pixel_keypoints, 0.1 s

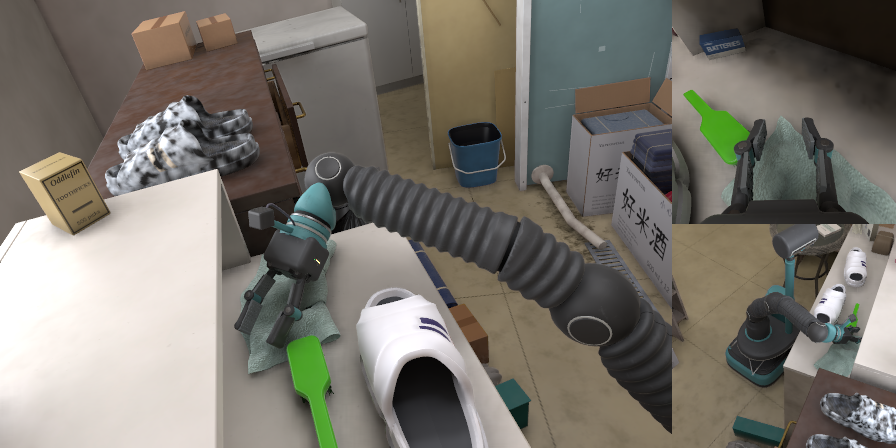R -98 139 642, -40 87 -29, -81 -19 56, 46. Camera 1335, -19 -81 -55

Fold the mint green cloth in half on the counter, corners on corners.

R473509496456641490413613507
